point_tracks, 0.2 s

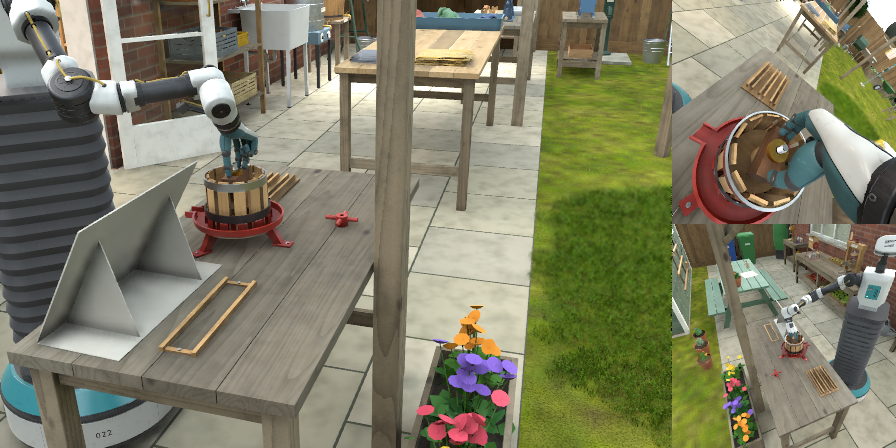R -253 -141 1705, -1 92 40, 29 -38 88, 58, tips 15 10 124, 24 83 126, 6 83 126, -10 41 65, -21 39 58. Base. Camera 1509, -1 -92 -40
0: (232.0, 120.1, 1.657)
1: (227.8, 171.6, 1.670)
2: (240.7, 162.2, 1.739)
3: (0.015, 0.010, 0.124)
4: (0.024, 0.083, 0.126)
5: (0.006, 0.083, 0.126)
6: (-0.010, 0.041, 0.065)
7: (-0.021, 0.039, 0.058)
base: (0.000, 0.000, 0.000)

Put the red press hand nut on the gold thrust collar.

0: (232.1, 119.6, 1.657)
1: (227.9, 171.1, 1.670)
2: (240.9, 161.7, 1.738)
6: (-0.010, 0.041, 0.066)
7: (-0.021, 0.040, 0.059)
